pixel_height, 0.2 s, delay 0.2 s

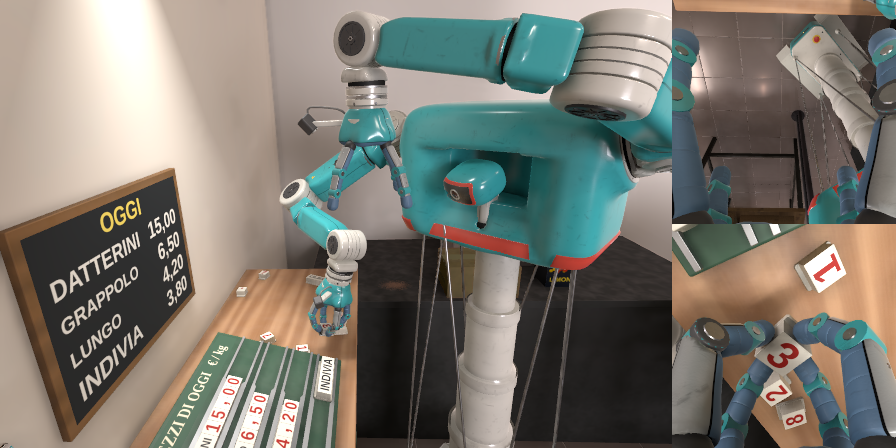R -42 515 796, -25 97 1, -32 -9 94, 22, tips 0 -18 122, 18 0 122, 0 17 122, -18 0 122. L 44 142 583, 0 100 0, -68 0 73, 126, tips 0 73 123, 73 0 123, 0 -73 123, -73 0 123. Base. Camera 573, -1 31 95, 100 4 0

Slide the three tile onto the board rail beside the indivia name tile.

R330339050488543513485t500507496i489500495m500489495r511500495 L367192431
